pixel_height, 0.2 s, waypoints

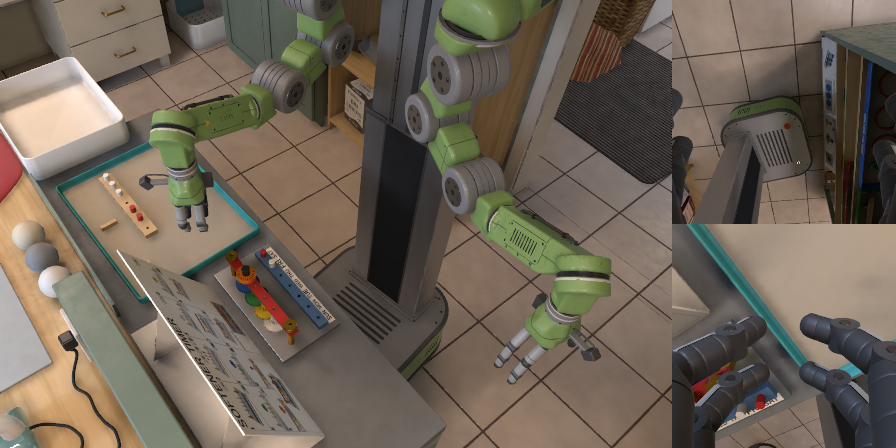R -278 1005 831, 1 100 0, -13 0 99, 21, tips 18 -18 146, 18 18 147, -18 18 146, -18 -19 146. L 401 1010 527, 0 100 0, -86 0 -51, 126, tips 18 74 147, 18 -74 147, -18 -74 147, -18 74 147. Base. Camera 1135, 2 77 63, 100 -2 0

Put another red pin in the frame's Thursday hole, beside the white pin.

R169209125500500501500t500500500i500500500m500500500r500500500 L536351125500500500500
